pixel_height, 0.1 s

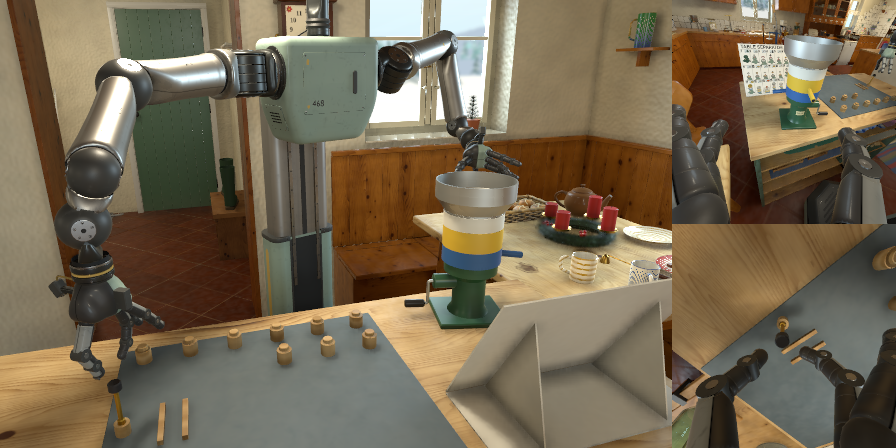R -378 452 680, 0 100 0, 28 0 96, 36, tips 0 -28 145, 23 103 129, 0 26 147, -23 102 129. L 438 315 1427, -10 27 -96, -99 -1 10, 126, tips 0 74 145, 23 -103 129, 0 -73 147, -23 -102 129. Base. Camera 607, -1 31 95, 100 2 0

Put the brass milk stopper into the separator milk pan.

R110360150500500500499t500500500i500500501m500500500r500500500 L482171292500500500500t500500500i500501501m500500500r500500500 B500500500
